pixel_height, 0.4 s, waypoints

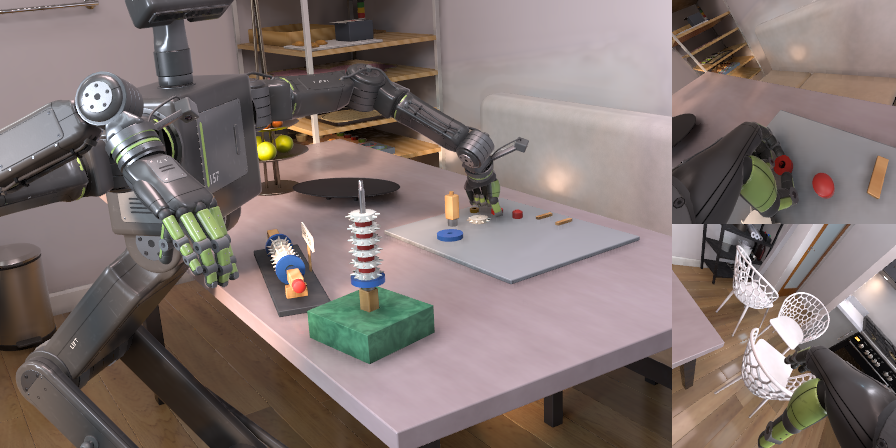R -199 337 951, 0 100 0, 76 0 -65, 96, tips 15 -12 123, 21 106 124, 4 106 125, -13 107 122, -28 104 102. L 334 598 1871, 24 97 -1, -3 0 -100, 12, tips 17 -27 106, 18 -64 108, 7 -43 71, -10 -40 63, -22 -40 57. Base. Camera 604, -2 30 95, 100 8 0

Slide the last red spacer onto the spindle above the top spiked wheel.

R195262267 L496206027500500500488t500497499i501505498m500500495r500499495l501499497 B500500500
